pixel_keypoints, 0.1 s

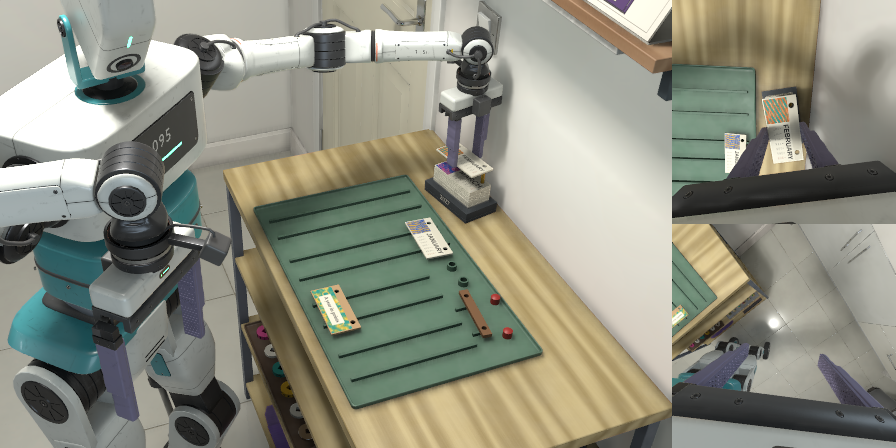R -200 163 1003, 0 79 61, -41 56 -72, 128. L 277 -146 1873, 0 79 61, 85 -32 41, 57. Base. Camera 1149, 0 -79 -61

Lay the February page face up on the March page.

R313594500 L632327501640393501614407502 B500500500
